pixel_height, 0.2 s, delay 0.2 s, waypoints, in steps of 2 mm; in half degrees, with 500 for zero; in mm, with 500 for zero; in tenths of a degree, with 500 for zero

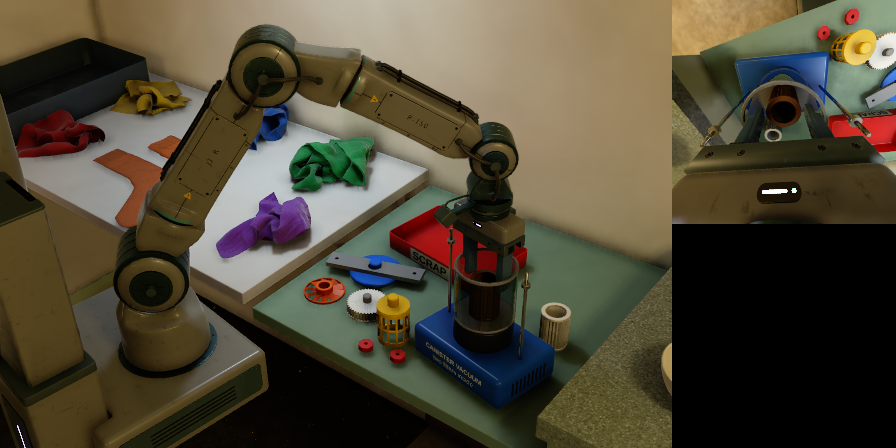R 199 823 1122, 0 100 0, -61 0 79, 58. Base. Camera 1792, -3 54 84, 100 5 0

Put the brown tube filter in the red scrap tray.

R485279479500500500500 B500500500
